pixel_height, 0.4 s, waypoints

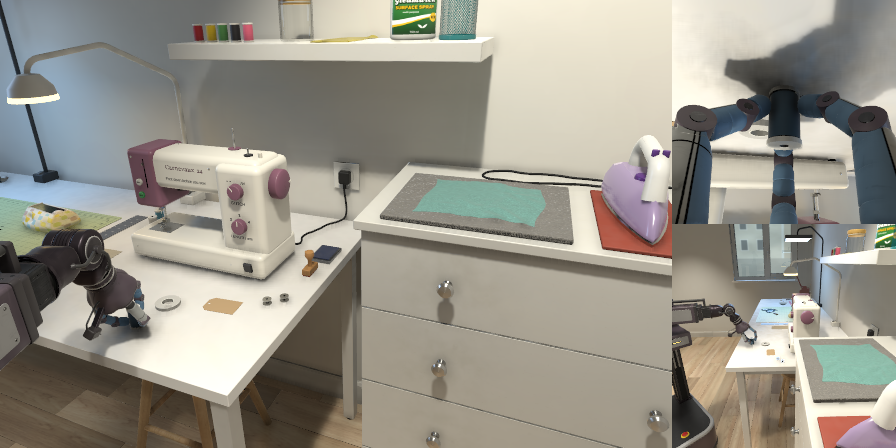R -430 553 817, 5 87 49, -83 -24 51, 26, tips 0 -21 146, 18 11 146, -18 10 146. Camera 579, -1 40 92, 100 2 0

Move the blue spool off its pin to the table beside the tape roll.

R134315025500500500505t500497500i502501500m498501500
